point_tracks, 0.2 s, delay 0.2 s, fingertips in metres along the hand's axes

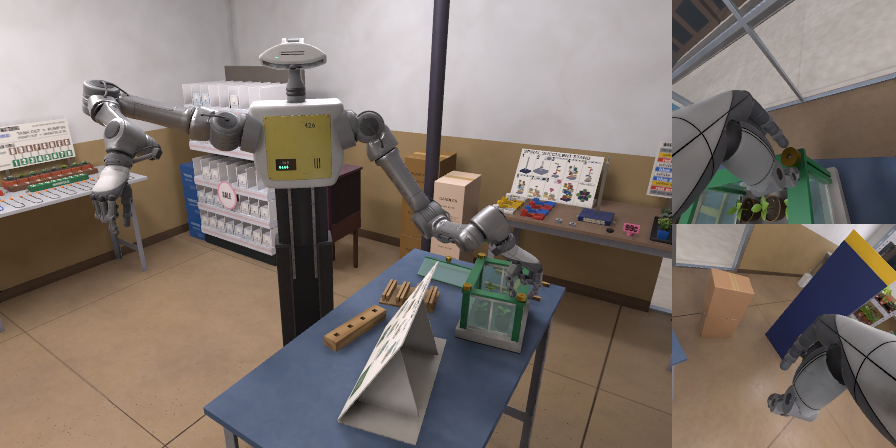R -538 4 1130, 2 93 37, -12 37 -92, 21, tips 14 24 134, 17 77 136, 7 47 80, -11 43 71. L 526 196 1274, 2 93 37, -99 -4 14, 17, tips 15 -27 134, 16 -74 136, 7 -47 80, -11 -44 71. Base. Camera 851, -2 -93 -37
0: (110.7, 178.5, 1.086)
1: (124.9, 221.7, 1.149)
2: (115.6, 227.8, 1.111)
3 thumb: (0.014, 0.024, 0.134)
4 index: (0.017, 0.077, 0.136)
5 middle: (0.007, 0.047, 0.080)
6 ring: (-0.011, 0.043, 0.071)
10: (527.1, 254.1, 1.230)
11: (514.3, 292.1, 1.277)
12: (528.0, 292.9, 1.271)
13 thumb: (0.015, -0.027, 0.134)
14 index: (0.016, -0.074, 0.136)
15 middle: (0.007, -0.047, 0.080)
16 ring: (-0.011, -0.044, 0.071)
base: (0.000, 0.000, 0.000)

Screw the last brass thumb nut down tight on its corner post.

0: (110.5, 178.7, 1.086)
1: (124.8, 221.9, 1.149)
2: (115.5, 228.0, 1.111)
4 index: (0.016, 0.077, 0.135)
10: (526.3, 254.4, 1.227)
11: (514.5, 293.3, 1.270)
12: (526.8, 291.9, 1.275)
16 ring: (-0.011, -0.044, 0.072)
